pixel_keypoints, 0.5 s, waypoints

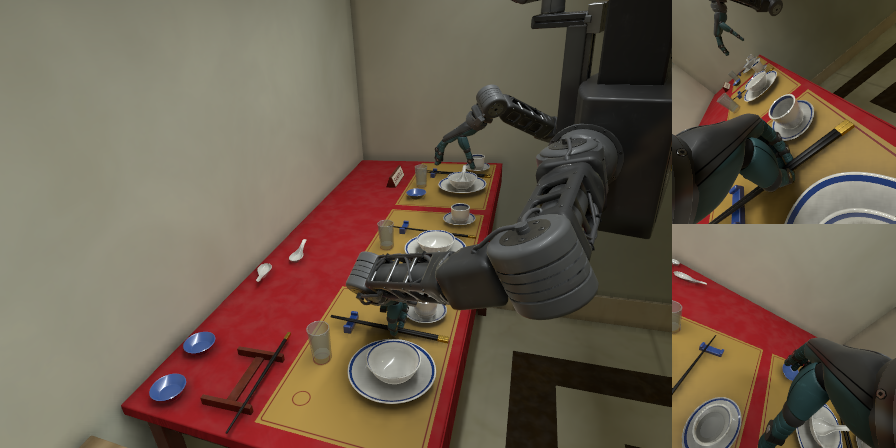R 377 -192 1441, 11 89 44, -79 -19 59, 96, tips 15 -12 123, 21 106 124, 4 106 125, -13 107 122. L 132 227 1004, 6 89 45, -41 43 -80, 7, tips 16 -35 125, 24 -58 125, 7 -56 125, -10 -43 56. Base. Camera 1435, -11 -89 -44

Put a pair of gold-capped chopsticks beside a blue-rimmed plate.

R617353500t500500500 L558585501557657504559649498t500497499i500501500m500503499r500501501 B500500500
